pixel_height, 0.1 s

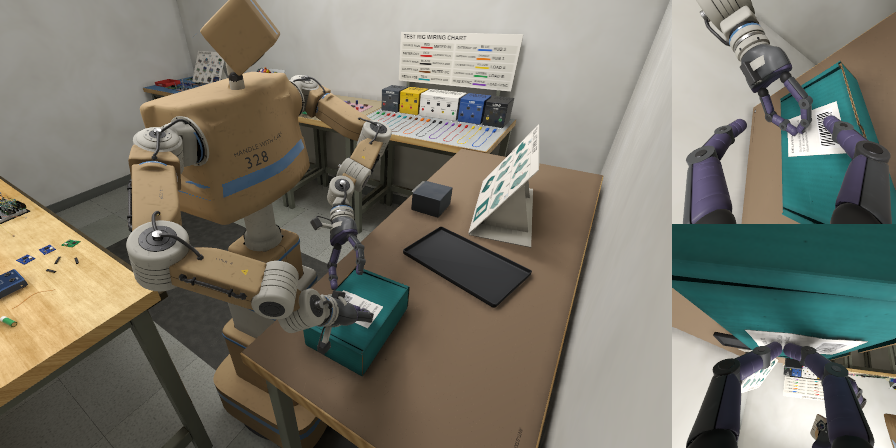R 26 630 584, 47 66 59, -83 9 55, 0, tips 0 -10 144, 0 7 143. L -1 559 624, 3 47 -88, -55 74 37, 91, tips 0 55 146, 0 -53 147. Base. Camera 719, -2 55 83, 100 5 0

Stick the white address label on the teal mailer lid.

R358313079499501502511t500496502i500506503 L344274161500500500499t500499500i500500500 B500500500
